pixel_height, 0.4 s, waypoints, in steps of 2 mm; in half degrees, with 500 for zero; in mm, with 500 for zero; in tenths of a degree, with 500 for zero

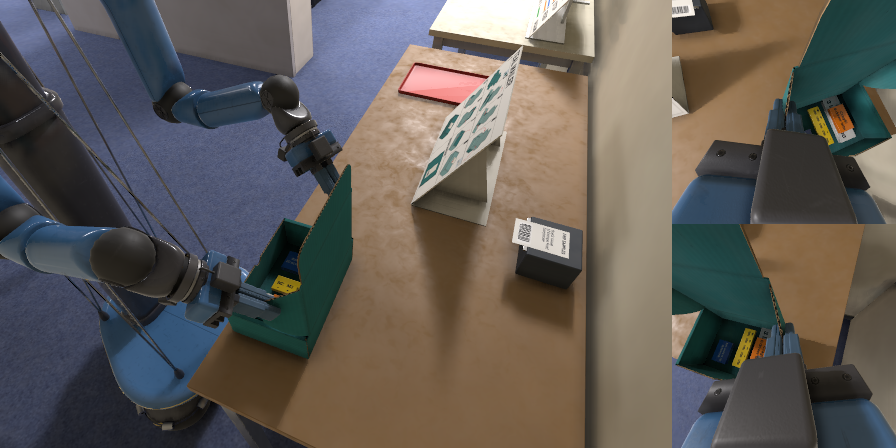R -106 557 309, 76 65 3, 5 -1 -100, 6. L 4 556 557, 51 65 -57, -75 1 -66, 6. Base. Camera 1547, 0 75 66, 100 0 0

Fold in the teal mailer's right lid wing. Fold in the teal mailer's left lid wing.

R268295491499557485494 L325203491490445490494 B500500500
